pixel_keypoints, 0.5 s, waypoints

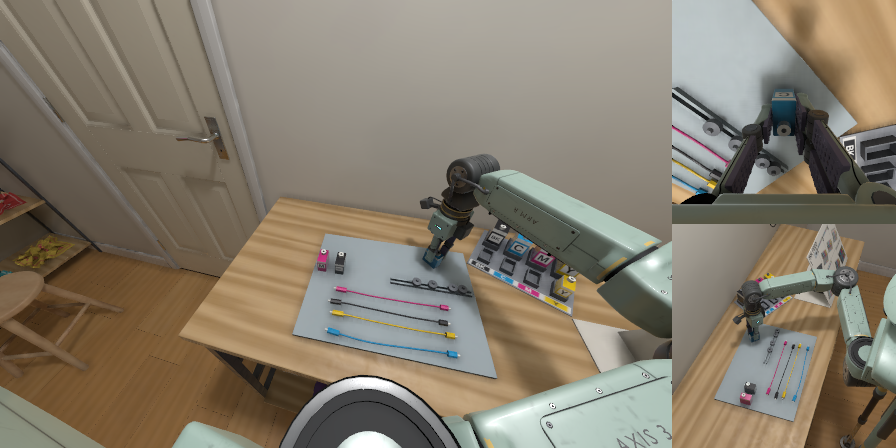R 270 79 611, 0 73 68, 84 -38 40, 23. Base. Head 19 43. Camera 524, 0 -73 -68

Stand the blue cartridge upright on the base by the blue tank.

R620478458600536465607527463 B500500500
